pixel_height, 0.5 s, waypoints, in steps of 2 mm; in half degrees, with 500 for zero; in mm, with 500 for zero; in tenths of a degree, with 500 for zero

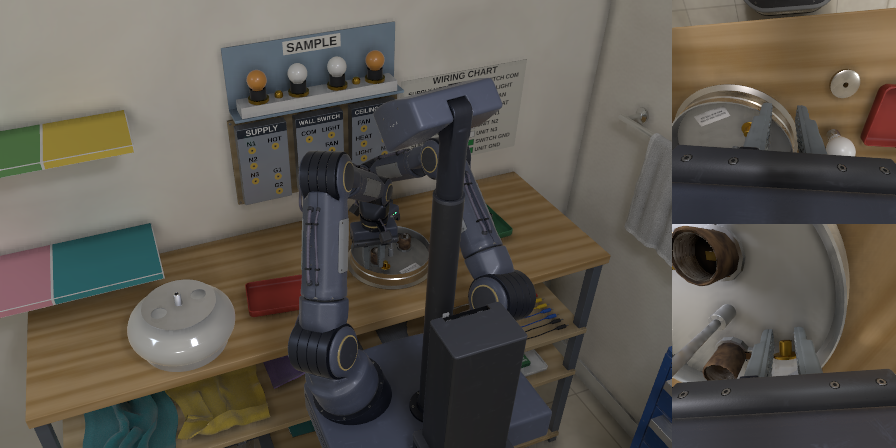R 102 1146 1522, 10 100 -2, -73 8 68, 22. L 66 1068 1315, -1 100 1, -98 0 -19, 25. Base. Camera 2042, -2 58 81, 100 3 0

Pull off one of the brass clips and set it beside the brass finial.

R381237448500501500488 L372261487 B500500500
